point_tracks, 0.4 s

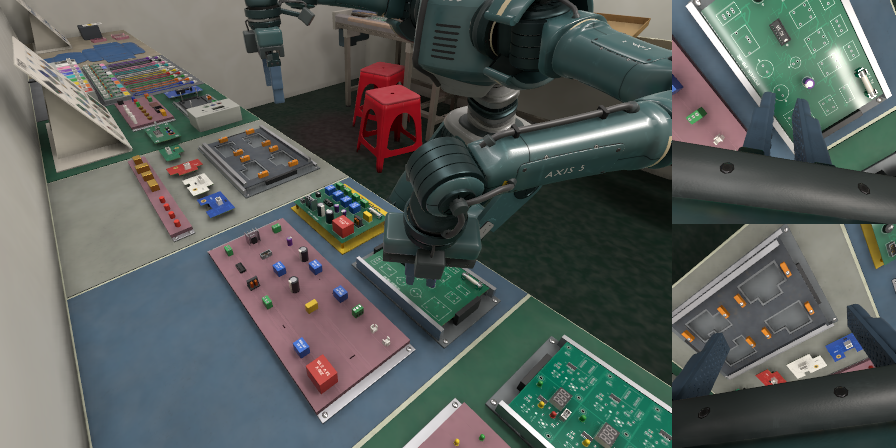R -135 -297 766, 4 77 63, 29 60 -75, 110. L 124 76 513, 8 59 81, 99 7 -15, 18. Base. Camera 454, -4 -77 -63
0: (264.2, 24.8, 0.690)
1: (268.9, 78.4, 0.815)
2: (278.3, 96.7, 0.717)
10: (430.8, 228.0, 0.417)
11: (432.9, 276.3, 0.511)
12: (406.4, 274.0, 0.516)
base: (0.000, 0.000, 0.000)

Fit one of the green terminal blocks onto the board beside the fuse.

0: (264.2, 24.7, 0.691)
1: (269.0, 78.3, 0.815)
2: (278.4, 96.6, 0.718)
10: (370.0, 228.3, 0.428)
11: (380.8, 296.8, 0.497)
12: (360.5, 283.0, 0.518)
